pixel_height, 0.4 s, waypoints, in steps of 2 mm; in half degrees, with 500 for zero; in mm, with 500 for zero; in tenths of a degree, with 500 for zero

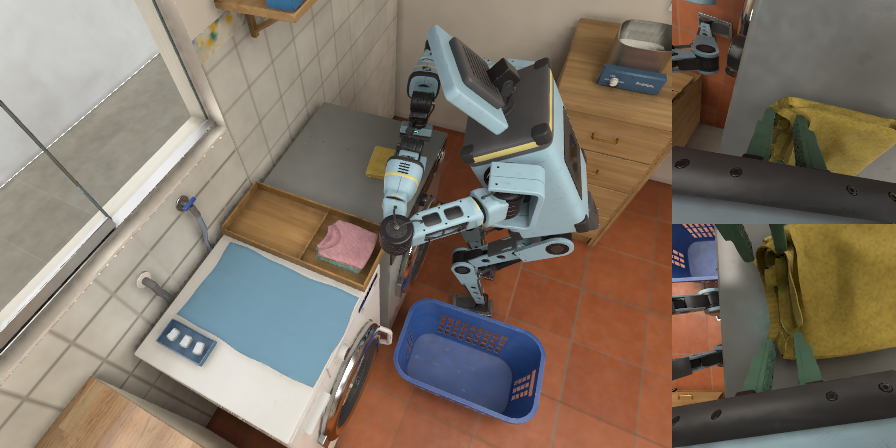R 180 1140 1100, -14 95 -28, -97 -6 25, 22. L 152 1138 998, 1 96 29, -96 -7 26, 22. Base. Camera 2023, -8 82 57, 100 10 0

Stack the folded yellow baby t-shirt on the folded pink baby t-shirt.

R417152446501500505502 L412174446501500505504
